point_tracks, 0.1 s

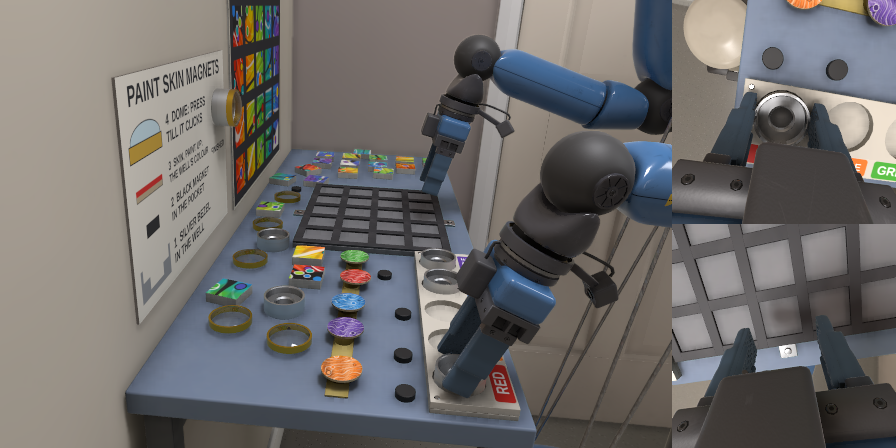R 170 -77 1008, -29 88 37, 9 -36 93, 58. L 124 143 570, -42 83 37, 9 -36 93, 50. Base. Camera 362, 4 -93 -36
0: (453.6, 117.0, 0.964)
1: (430.7, 187.0, 0.972)
2: (427.8, 174.4, 1.045)
10: (520.7, 269.1, 0.526)
11: (452.7, 343.6, 0.603)
12: (460.5, 384.9, 0.537)
base: (0.000, 0.000, 0.000)

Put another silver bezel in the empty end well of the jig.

0: (453.5, 117.0, 0.964)
1: (430.7, 187.0, 0.972)
2: (427.8, 174.5, 1.045)
10: (520.6, 268.9, 0.527)
11: (452.1, 341.4, 0.607)
12: (461.0, 388.1, 0.533)
